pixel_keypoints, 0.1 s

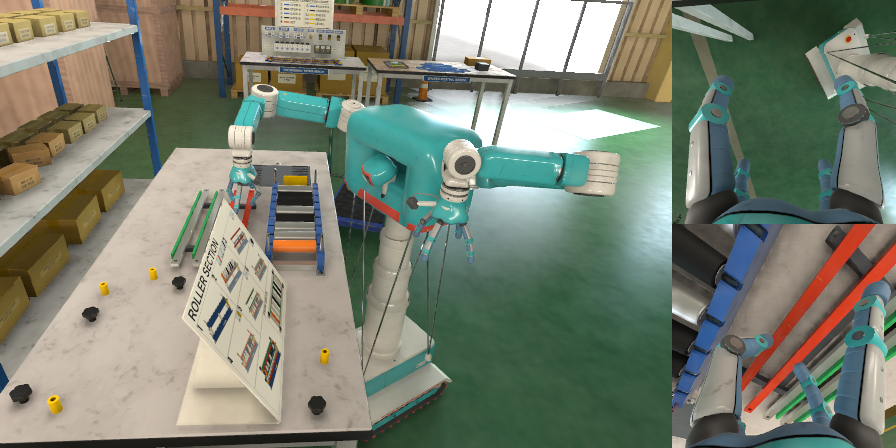R -296 -73 1381, -6 87 49, -99 -10 5, 36, tips 0 -25 124, 93 0 111, 0 25 123, -95 0 110. L 248 50 995, -6 87 50, -72 -38 58, 126, tips 0 73 123, 73 0 123, 0 -73 123, -73 0 123. Base. Camera 1586, 6 -87 -49

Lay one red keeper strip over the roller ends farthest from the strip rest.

R407425510418476512398475508i503500497m500500500r498500499 L615462500 B500500500
